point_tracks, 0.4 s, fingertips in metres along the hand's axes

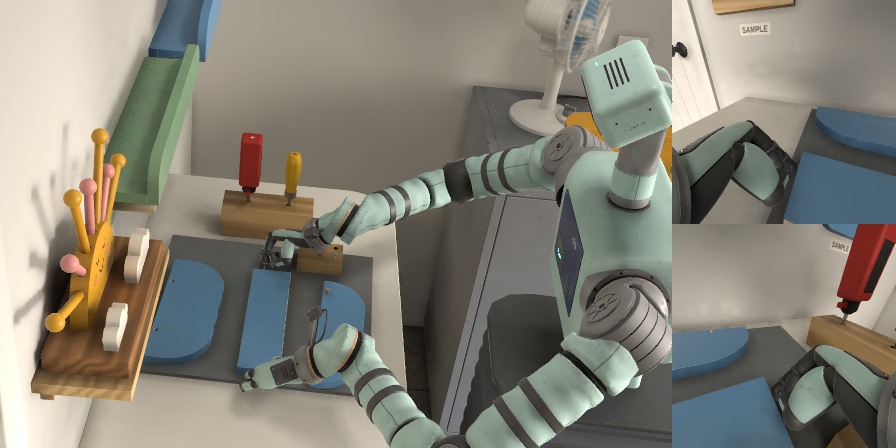R -143 89 1866, -55 83 9, -65 -49 58, 0, tips 18 38 67, 14 40 104, 5 37 62. L -150 263 1616, -52 22 83, 77 -29 56, 0, tips 18 -37 67, 15 -40 105, 5 -37 62. Base. Camera 1174, 11 -81 -57
0: (296.0, 217.5, 1.855)
1: (266.3, 270.2, 1.860)
2: (260.2, 264.9, 1.871)
3 thumb: (0.018, 0.038, 0.067)
4 index: (0.014, 0.040, 0.104)
5 middle: (0.005, 0.037, 0.062)
10: (280.9, 368.8, 1.517)
11: (252.9, 373.1, 1.622)
12: (243.4, 377.5, 1.610)
13 thumb: (0.018, -0.037, 0.067)
14 index: (0.015, -0.040, 0.105)
15 middle: (0.005, -0.037, 0.062)
base: (0.000, 0.000, 0.000)

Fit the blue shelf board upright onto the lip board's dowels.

0: (295.7, 220.4, 1.845)
1: (265.8, 273.2, 1.850)
2: (259.7, 268.0, 1.861)
4 index: (0.014, 0.044, 0.106)
10: (281.7, 364.1, 1.525)
11: (253.8, 368.6, 1.630)
12: (244.3, 373.0, 1.619)
13 thumb: (0.018, -0.037, 0.068)
